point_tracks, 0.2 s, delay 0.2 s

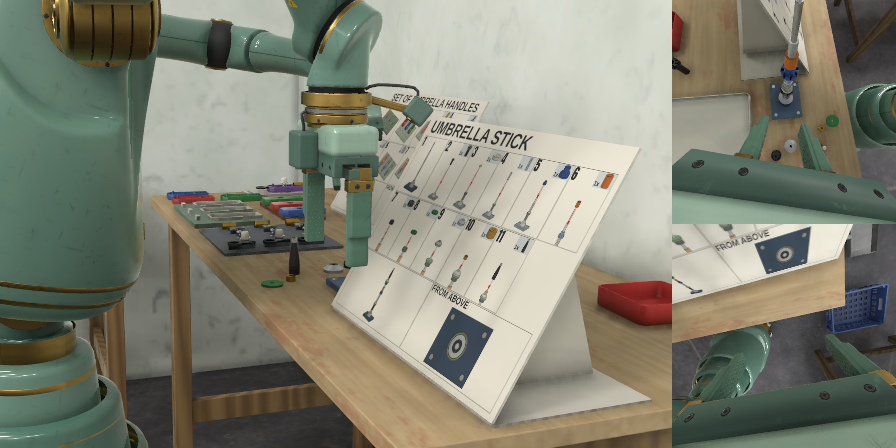R -2 18 894, -2 98 19, 36 19 -91, 110. L 27 -69 1363, 10 93 -35, -99 9 -5, 42. Base. Camera 353, 1 -98 -19
0: (335.0, 122.5, 0.870)
1: (311.8, 227.9, 0.953)
2: (357.7, 254.1, 0.834)
10: (344.3, 110.6, 1.405)
11: (332.8, 180.7, 1.362)
12: (372.0, 177.1, 1.365)
base: (0.000, 0.000, 0.000)

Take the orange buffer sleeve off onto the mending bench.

0: (334.8, 122.4, 0.870)
1: (311.7, 227.9, 0.953)
2: (357.6, 254.0, 0.834)
10: (339.1, 105.1, 1.376)
11: (336.5, 167.6, 1.307)
12: (375.4, 165.4, 1.325)
